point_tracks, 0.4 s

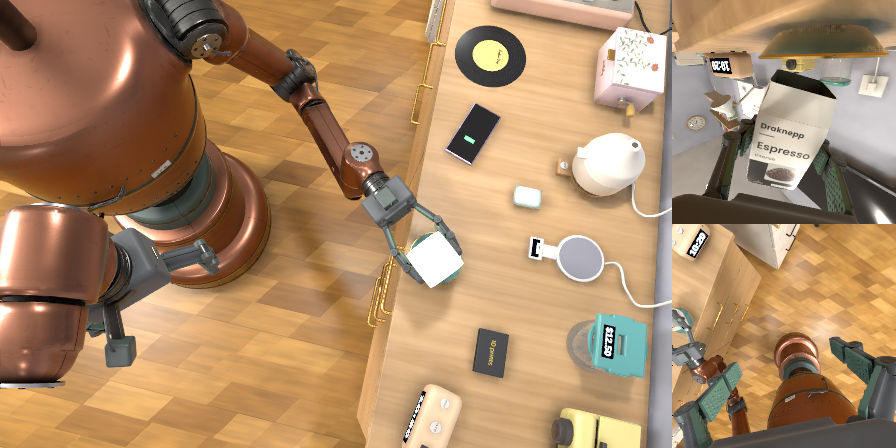R -235 96 653, 0 27 96, -85 51 -14, 138. L 189 70 918, 53 74 -41, 78 -61 -11, 76. Camera 1022, 0 -27 -96
0: (125.3, 280.2, 0.537)
1: (213.6, 263.7, 0.664)
2: (108.7, 325.0, 0.641)
10: (397.6, 213.2, 0.967)
11: (454.4, 244.1, 0.913)
12: (413.8, 274.5, 0.924)

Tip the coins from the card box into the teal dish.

0: (125.1, 280.2, 0.537)
1: (213.4, 263.8, 0.664)
2: (108.6, 325.1, 0.641)
10: (397.2, 213.3, 0.966)
11: (453.8, 245.0, 0.917)
12: (413.9, 273.9, 0.919)
